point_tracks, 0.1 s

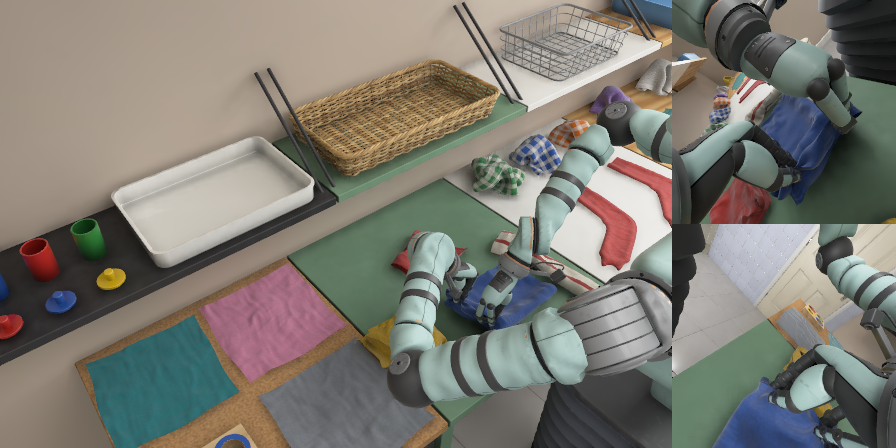R 325 202 1235, 0 78 62, -82 36 -45, 0, tips 12 31 105, 19 42 105, 4 44 105. L 274 160 1289, 2 77 63, -82 38 -44, 0, tips 12 -27 105, 17 -39 104, 2 -38 105. Base. Camera 1028, -4 -76 -65
0: (499.5, 277.9, 1.160)
1: (492.8, 317.1, 1.240)
2: (486.2, 321.2, 1.231)
3: (0.012, 0.031, 0.105)
4: (0.019, 0.042, 0.105)
5: (0.004, 0.044, 0.105)
10: (466.9, 255.4, 1.213)
11: (456.7, 297.7, 1.285)
12: (463.3, 293.8, 1.293)
13: (0.012, -0.027, 0.105)
14: (0.017, -0.039, 0.104)
15: (0.002, -0.038, 0.105)
base: (0.000, 0.000, 0.000)

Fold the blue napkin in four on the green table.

0: (507.9, 266.9, 1.157)
1: (499.6, 307.5, 1.235)
2: (493.0, 311.4, 1.226)
3: (0.015, 0.051, 0.096)
4: (0.016, 0.029, 0.099)
5: (0.004, 0.039, 0.102)
10: (475.0, 244.9, 1.211)
11: (462.8, 288.8, 1.280)
12: (469.3, 285.2, 1.289)
13: (0.015, -0.050, 0.096)
14: (0.017, -0.028, 0.100)
15: (0.004, -0.031, 0.102)
